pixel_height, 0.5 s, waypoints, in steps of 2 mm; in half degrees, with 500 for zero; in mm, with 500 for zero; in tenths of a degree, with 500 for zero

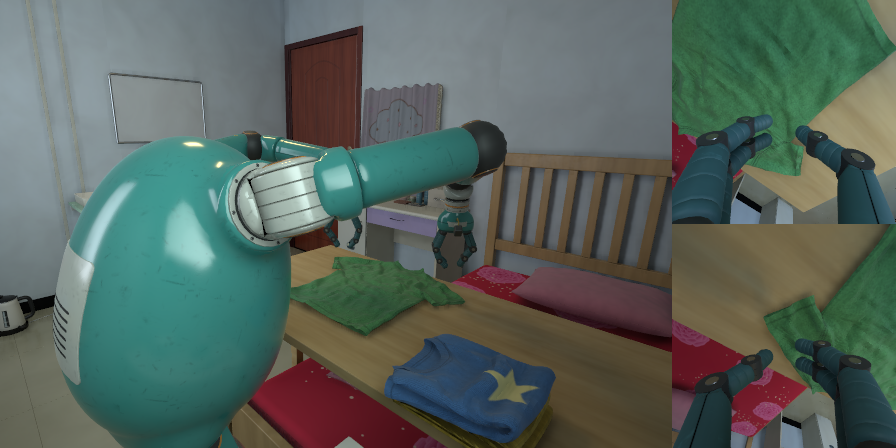R 316 338 953, 5 99 12, -99 3 16, 24, tips 0 -21 146, 12 20 147, -12 20 147. L 27 321 1070, 7 100 4, -99 7 9, 25, tips 0 21 145, 12 -21 147, -12 -20 146. Base. Camera 1273, 0 24 97, 100 -1 0

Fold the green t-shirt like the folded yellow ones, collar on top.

R452270457490543507501t500500500i500500500m500500500 L353272466499557508501t500500500i500500500m500500501 B500500500
